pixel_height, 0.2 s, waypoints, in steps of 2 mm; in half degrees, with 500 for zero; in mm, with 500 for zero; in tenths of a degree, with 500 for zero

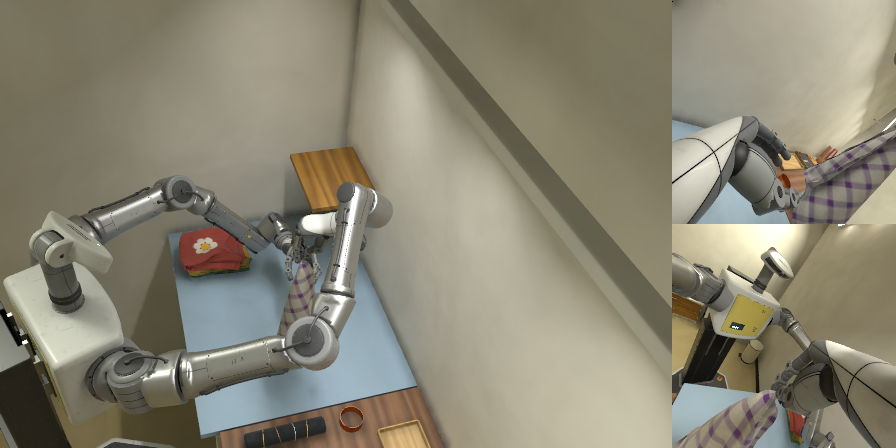R 7 1147 1111, -21 98 3, -96 -21 18, 0, tips 20 57 130, 28 62 137, 5 49 131, -11 51 131. L 1 1422 1291, -6 8 -99, -100 0 6, 40, tips 14 -23 135, 25 -79 136, 6 -79 135, -11 -79 132. Base. Camera 2435, 5 68 73, 100 -7 0

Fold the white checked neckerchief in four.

R303255644500500500500t502519488i493477489m501500499r500500500 L300276506500500500501t500501500i500500500m500500500r500500500 B500500500
